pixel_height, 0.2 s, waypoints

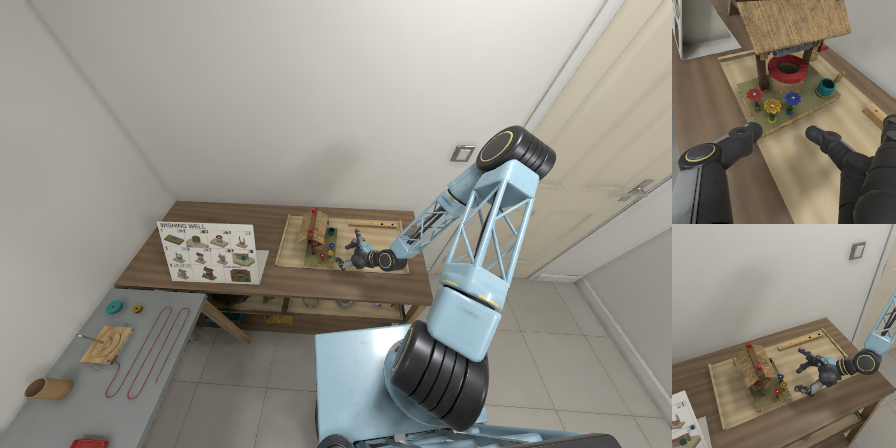R 37 888 567, -62 62 49, 59 -5 81, 58, tips 0 -42 176, 30 124 157, 0 40 178, -30 124 157. Camera 998, 0 76 64, 100 0 0

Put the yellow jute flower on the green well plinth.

R348248134498489499502t500499500i500500501m500501500r500500500
